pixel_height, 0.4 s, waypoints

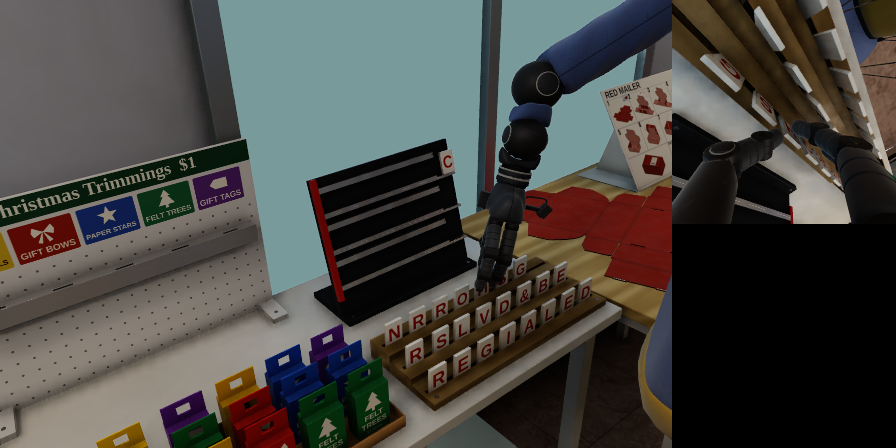R 244 556 889, -29 94 -18, -13 -22 -97, 31, tips 0 -12 177, 15 19 178, -15 63 178. Camera 627, -4 43 90, 100 9 0

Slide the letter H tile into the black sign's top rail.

R484270071500500500489t500505498i500487498m500500500
